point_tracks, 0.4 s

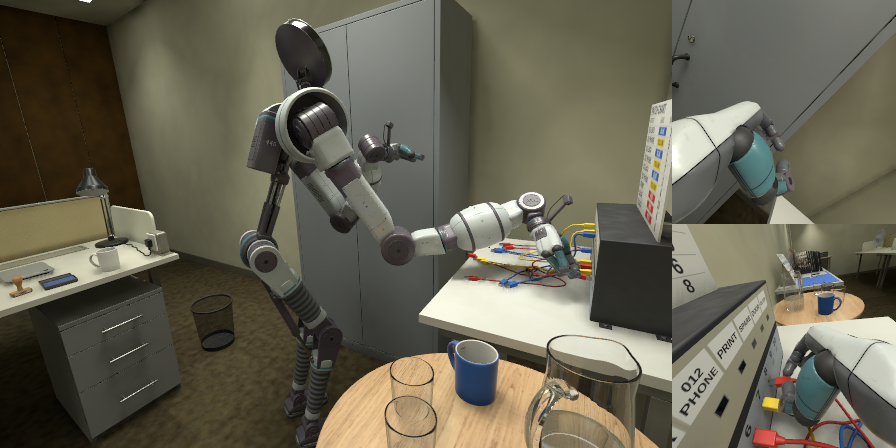R 673 145 920, 52 81 -26, -70 23 -67, 0, tips 20 45 132, 27 74 136, 9 54 83. L 353 -267 1338, 96 27 5, -2 24 -97, 7, tips 24 -39 133, 27 -78 135, 9 -54 93. Base. Camera 1251, -7 -97 -24
0: (547.7, 239.5, 0.952)
1: (578.1, 274.0, 0.927)
2: (576.6, 276.4, 0.913)
3: (0.020, 0.045, 0.132)
4: (0.027, 0.074, 0.136)
5: (0.009, 0.054, 0.083)
10: (394.0, 148.7, 1.333)
11: (423.2, 157.1, 1.325)
12: (421.6, 156.7, 1.351)
13: (0.024, -0.039, 0.133)
14: (0.027, -0.078, 0.135)
15: (0.009, -0.054, 0.093)
base: (0.000, 0.000, 0.000)

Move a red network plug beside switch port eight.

0: (551.4, 241.0, 0.948)
1: (582.0, 275.8, 0.923)
2: (580.5, 278.3, 0.909)
3: (0.027, 0.063, 0.122)
4: (0.031, 0.055, 0.125)
5: (0.009, 0.055, 0.079)
10: (394.7, 148.9, 1.332)
11: (423.8, 157.3, 1.324)
12: (422.3, 157.0, 1.350)
